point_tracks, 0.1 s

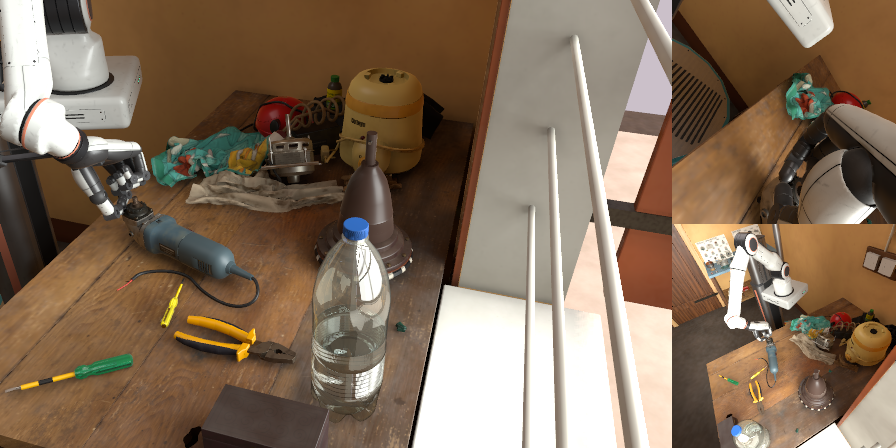R -420 -25 1228, 26 81 53, 10 -56 82, 0, tips 24 54 156, 26 78 157, 9 62 95, -14 58 85, -31 58 77. Base. Camera 1511, 3 -83 -56
0: (95.4, 158.2, 1.165)
1: (121.3, 213.4, 1.220)
2: (125.1, 207.9, 1.237)
3: (0.024, 0.054, 0.156)
4: (0.026, 0.078, 0.157)
5: (0.009, 0.062, 0.095)
6: (-0.014, 0.058, 0.085)
7: (-0.031, 0.058, 0.077)
base: (0.000, 0.000, 0.000)

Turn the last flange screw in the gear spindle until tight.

0: (94.4, 161.5, 1.157)
1: (123.1, 213.8, 1.221)
2: (123.7, 208.3, 1.237)
3: (0.024, 0.053, 0.156)
4: (0.026, 0.080, 0.157)
5: (0.009, 0.061, 0.098)
6: (-0.014, 0.058, 0.087)
7: (-0.031, 0.057, 0.078)
